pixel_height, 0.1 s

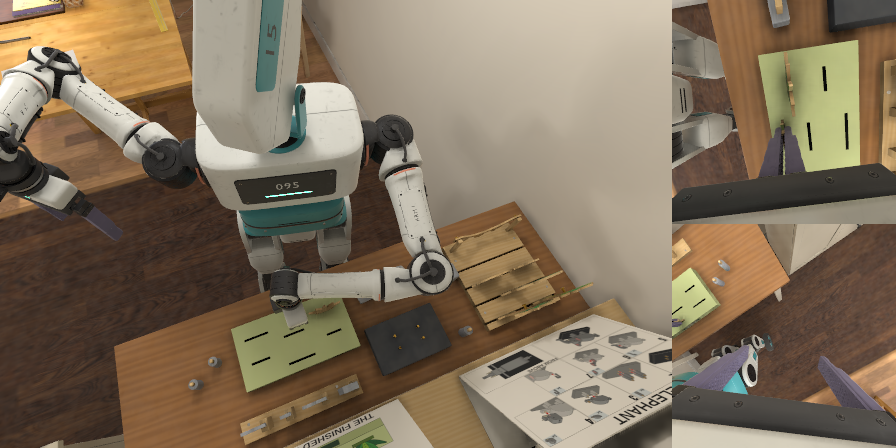R -520 688 336, 0 100 0, -94 0 34, 128. L -87 975 208, 0 100 0, 37 0 -93, 4. Base. Camera 1008, 2 90 44, 100 -3 0

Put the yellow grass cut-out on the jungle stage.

R087222320 L294312033500500500496 B500500500
